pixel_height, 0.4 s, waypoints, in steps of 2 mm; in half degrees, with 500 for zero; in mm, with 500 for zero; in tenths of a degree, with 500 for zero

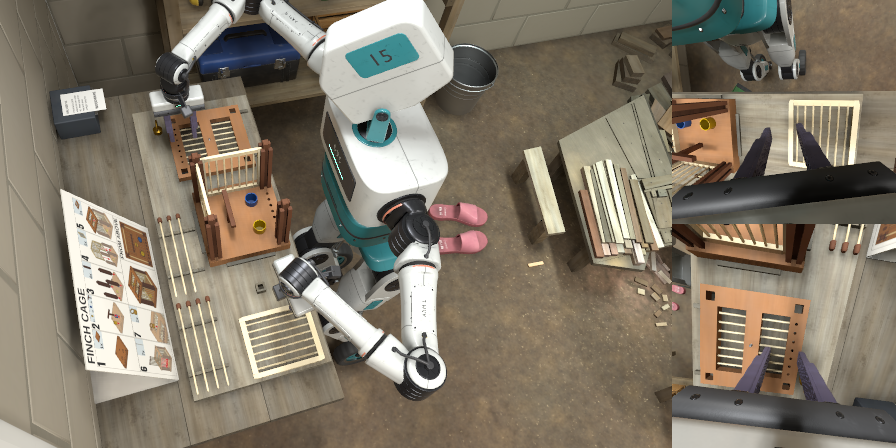R -252 1376 998, 0 100 0, -95 0 -31, 50. L 57 1347 529, -2 97 23, 44 21 -87, 46. Base. Camera 2328, 11 87 47, 99 -12 0

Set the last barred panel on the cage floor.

R182133476 L299327465470516508500 B500500500
